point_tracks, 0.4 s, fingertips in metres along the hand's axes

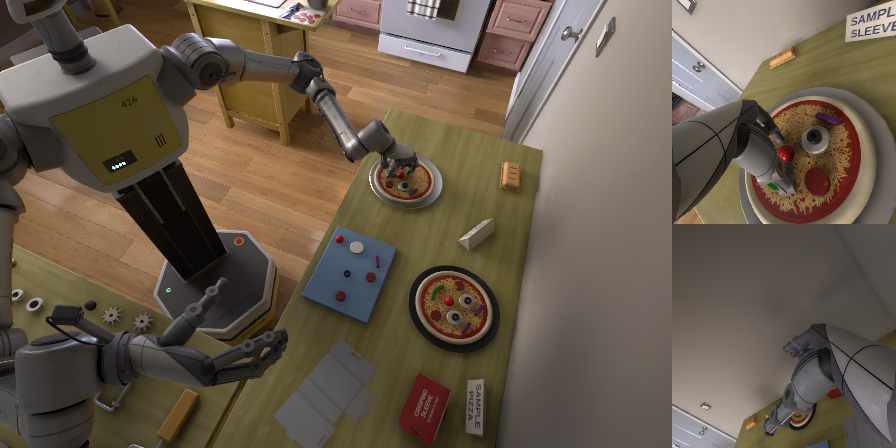R -123 119 501, 66 -52 54, 74 55 -37, 104, tips 9 -10 133, 25 112 135, 7 113 135, -11 113 131. L 225 -170 1258, 1 54 84, -96 26 -15, 20, tips 15 -25 123, 17 -76 124, 7 -47 78, -11 -44 69. Camera 1831, 0 -54 -84
0: (167.6, 373.7, 0.436)
1: (218.6, 281.6, 0.525)
2: (277.1, 339.1, 0.478)
3 thumb: (0.009, -0.010, 0.133)
4 index: (0.025, 0.112, 0.135)
5 middle: (0.007, 0.113, 0.135)
6 ring: (-0.011, 0.113, 0.131)
10: (405.1, 149.5, 1.157)
11: (394.5, 175.4, 1.255)
12: (405.3, 172.6, 1.261)
13 thumb: (0.015, -0.025, 0.123)
14 index: (0.017, -0.076, 0.124)
15 middle: (0.007, -0.047, 0.078)
16 ring: (-0.011, -0.044, 0.069)

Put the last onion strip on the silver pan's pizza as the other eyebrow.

0: (167.5, 373.8, 0.436)
1: (218.5, 281.7, 0.525)
2: (277.0, 339.2, 0.478)
10: (405.2, 148.1, 1.151)
11: (394.5, 174.2, 1.250)
12: (405.5, 171.4, 1.256)
15 middle: (0.007, -0.047, 0.079)
16 ring: (-0.011, -0.044, 0.071)
